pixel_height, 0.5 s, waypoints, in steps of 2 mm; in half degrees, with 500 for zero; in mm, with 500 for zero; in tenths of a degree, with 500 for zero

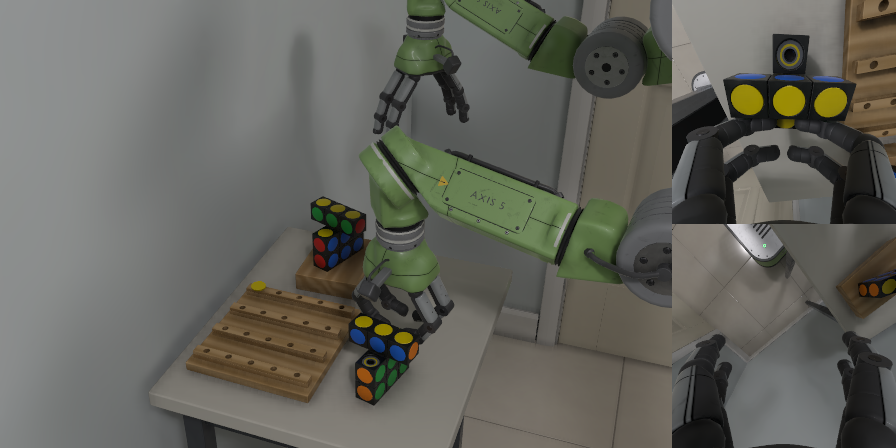R 132 552 1239, 0 100 0, -88 0 -48, 126, tips 18 -74 147, 18 74 147, -18 74 147, -18 -74 147. L 76 676 846, 5 100 7, -83 0 56, 17, tips 18 18 130, 18 -15 131, -18 -12 129, -18 12 129. Base. Camera 1518, -1 52 86, 100 2 0

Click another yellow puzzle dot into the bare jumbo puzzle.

R421120483m500500500 L403328420500500500497t500499499i500502500m500500500r500500500 B500500500
